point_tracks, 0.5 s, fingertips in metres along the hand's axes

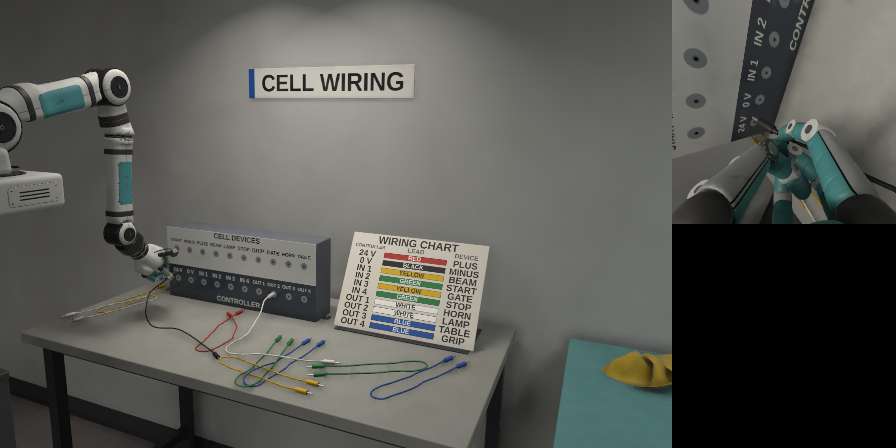R -542 168 1779, 31 57 76, -78 61 -13, 16, tips 0 28 99, 5 -4 142, -7 -11 121, -5 3 142, -26 -8 109. Base. Camera 643, 1 -98 -20
0: (145.1, 256.0, 1.687)
1: (171.0, 272.0, 1.781)
2: (161.9, 278.9, 1.777)
3 thumb: (0.000, 0.028, 0.099)
4 index: (0.005, -0.004, 0.142)
5 middle: (-0.007, -0.011, 0.121)
6 ring: (-0.005, 0.003, 0.142)
7 little: (-0.026, -0.008, 0.109)
base: (0.000, 0.000, 0.000)

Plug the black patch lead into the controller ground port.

0: (155.0, 265.7, 1.732)
1: (179.2, 280.8, 1.827)
2: (170.3, 287.5, 1.821)
3 thumb: (0.000, 0.028, 0.100)
4 index: (-0.002, 0.001, 0.137)
5 middle: (-0.009, -0.013, 0.118)
6 ring: (0.002, -0.003, 0.136)
7 little: (-0.026, -0.008, 0.108)
